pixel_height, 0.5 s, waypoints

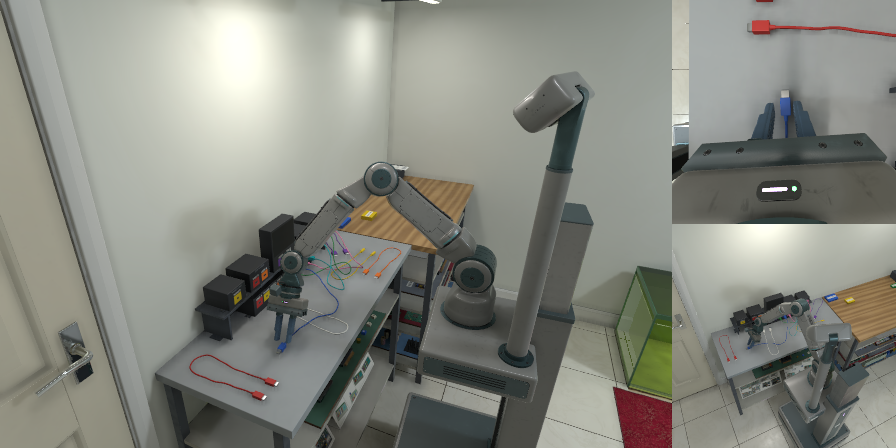R -158 809 956, -15 88 -46, -94 1 33, 26. Base. Camera 848, 0 42 91, 100 0 0

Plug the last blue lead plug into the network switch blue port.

R282342015498505502500 B500500500
